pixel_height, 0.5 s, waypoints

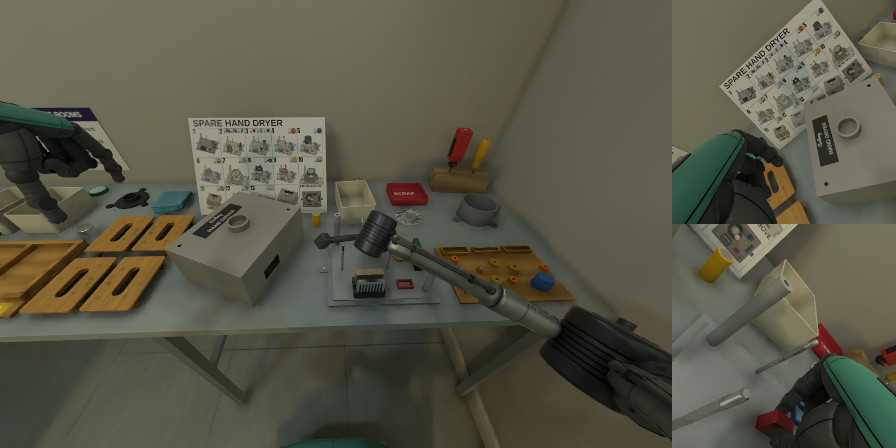R 104 437 396, 24 96 12, 4 -13 99, 3, tips 12 35 123, 16 61 127, 7 45 62, -10 43 56, -22 41 51. L -348 177 268, 1 100 0, -5 0 -100, 56, tips 15 2 124, 16 -95 125, 6 -43 75, -10 -41 66, -21 -39 60. Base. Camera 479, 0 66 75, 100 0 0

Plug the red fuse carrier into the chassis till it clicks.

R375244055500500500512t502491501i499507499m500499504r500498504l500499503 L199203257498546492458t501464497i501535497m500500498r500500498l500499498 B500500500
